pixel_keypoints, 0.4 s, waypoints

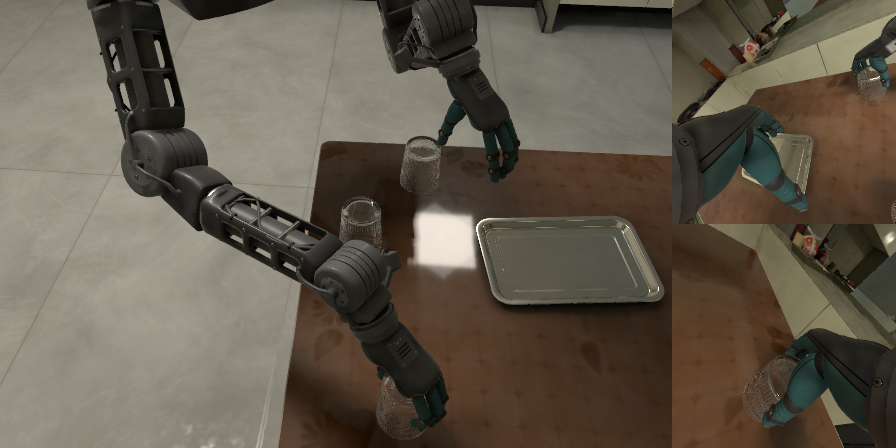R 107 246 879, 1 70 72, 71 50 -49, 73, tips 15 -4 125, 21 85 125, 4 83 126, -12 79 122. L 216 -110 990, 0 69 72, -65 -54 52, 96, tips 15 11 123, 21 -105 124, 4 -105 125, -13 -106 122. Base. Camera 1623, 0 -69 -72

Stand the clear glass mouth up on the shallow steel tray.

R580679492554724487593772499t501532500i500481498m500490498r500498500 L645303502605372500660424500t500501500i500500500m500499500r500500500 B500500500
